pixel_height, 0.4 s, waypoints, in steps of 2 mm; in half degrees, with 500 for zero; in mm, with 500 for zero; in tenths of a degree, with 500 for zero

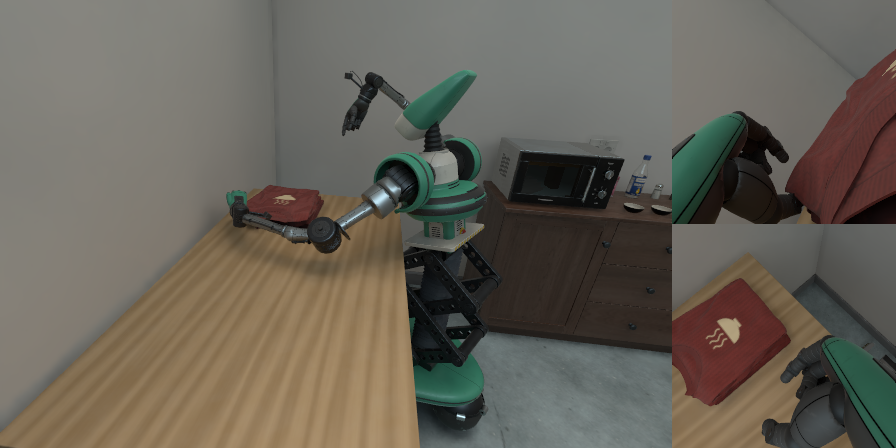R 57 268 1507, -26 73 -63, -33 54 77, 27, tips 15 18 124, 15 76 125, 6 43 74, -10 40 66, -21 39 59. L -373 569 1365, -34 64 69, 7 75 -66, 20, tips 15 -22 124, 15 -71 125, 6 -43 74, -10 -40 66, -22 -39 60. Base. Camera 1434, 2 42 91, 100 -4 0

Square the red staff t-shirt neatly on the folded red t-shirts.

R346129583t500500500i500500500m500500500r500500500l500500500 L237209425500518487499t500500500i500500500m500500500r500500500l500500500 B500500500
